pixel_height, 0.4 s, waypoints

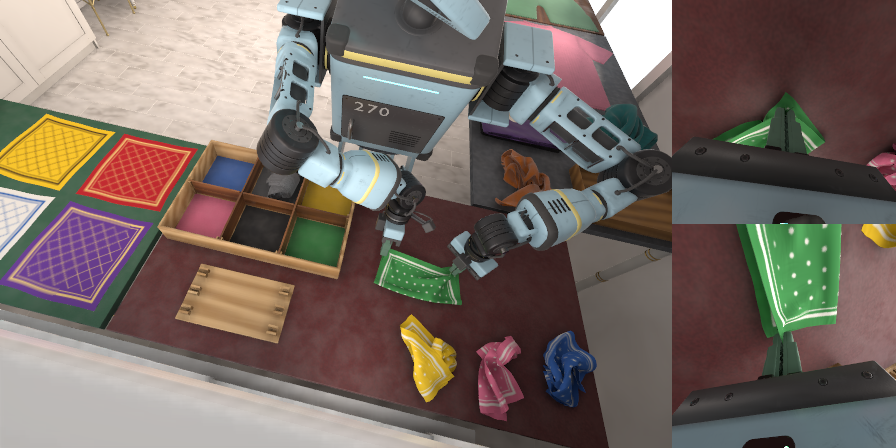R 204 762 372, -7 94 -33, -23 -34 -91, 2. L 402 762 320, 0 100 0, 54 0 -84, 2. Base. Camera 793, 7 86 51, 100 -9 0

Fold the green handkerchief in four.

R384249023500500500498 L453268021500500500498 B499500500
